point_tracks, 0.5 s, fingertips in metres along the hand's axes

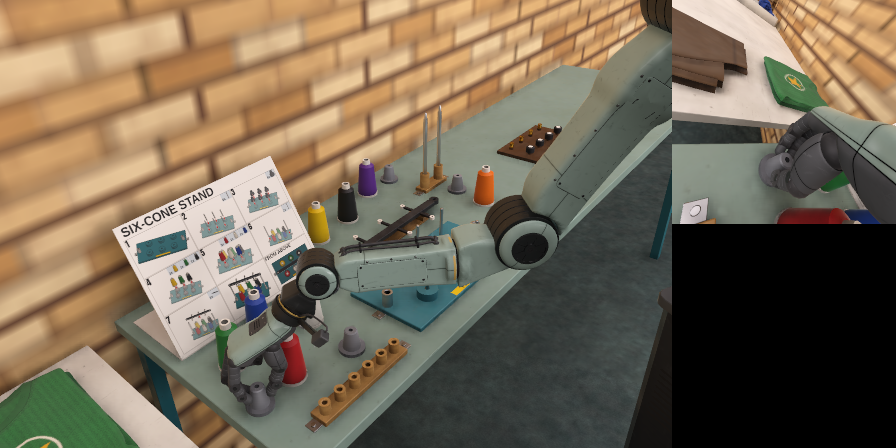R -141 304 1075, 4 86 51, -99 11 -12, 23, tips 19 36 148, 31 78 150, 8 78 150, -13 48 76. Base. Camera 1667, -7 -85 -52
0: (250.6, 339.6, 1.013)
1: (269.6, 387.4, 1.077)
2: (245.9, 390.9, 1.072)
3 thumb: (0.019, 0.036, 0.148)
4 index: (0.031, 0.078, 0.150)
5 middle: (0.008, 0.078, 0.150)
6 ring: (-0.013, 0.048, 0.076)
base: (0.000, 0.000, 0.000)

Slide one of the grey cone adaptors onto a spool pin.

0: (265.7, 320.1, 0.993)
1: (279.9, 370.5, 1.057)
2: (264.4, 372.9, 1.053)
3 thumb: (0.021, 0.047, 0.145)
4 index: (0.030, 0.071, 0.148)
5 middle: (0.008, 0.071, 0.148)
6 ring: (-0.013, 0.049, 0.071)
